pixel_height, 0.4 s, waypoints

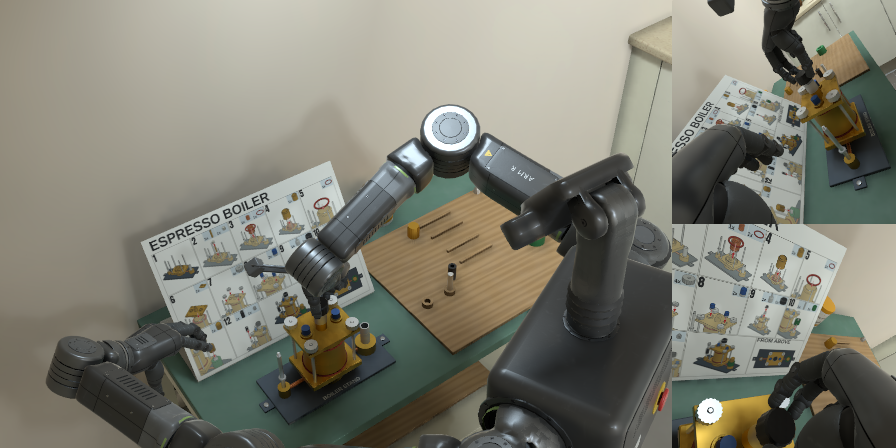R -93 1079 1006, -3 100 0, 10 0 99, 29, tips 15 24 124, 27 68 125, 3 68 125, -10 43 56, -22 42 51. L -319 1073 856, 19 96 22, -61 28 -74, 96, tips 15 12 123, 21 -106 124, 4 -106 125, -13 -107 122, -28 -104 102. Base. Camera 1281, -4 66 75, 100 6 0

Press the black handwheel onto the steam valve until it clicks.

R318302202500500500511t500496500i498507500m503506500r500497508l501497504 L181371208
